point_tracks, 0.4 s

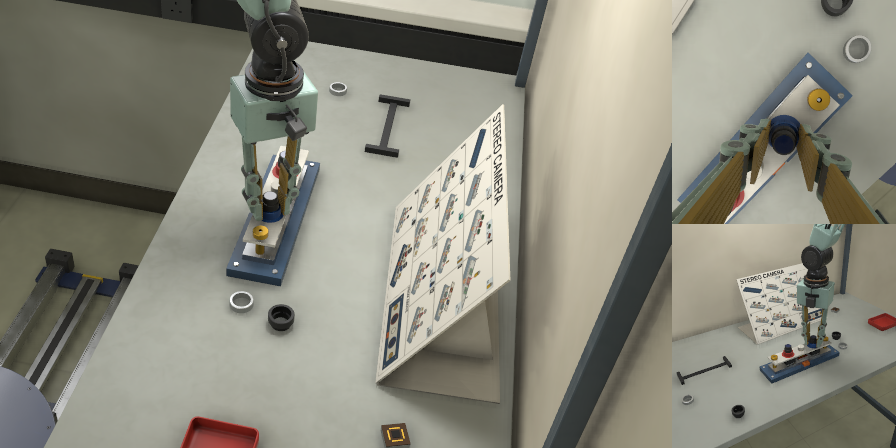R -114 -39 1461, -8 74 67, -91 21 -34, 37. Base. Camera 1851, 8 -74 -67
0: (271.1, 144.9, 1.381)
1: (284.6, 197.3, 1.471)
2: (253.8, 204.0, 1.451)
base: (0.000, 0.000, 0.000)

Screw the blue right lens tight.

0: (271.1, 144.3, 1.381)
1: (282.6, 202.7, 1.458)
2: (256.4, 196.9, 1.464)
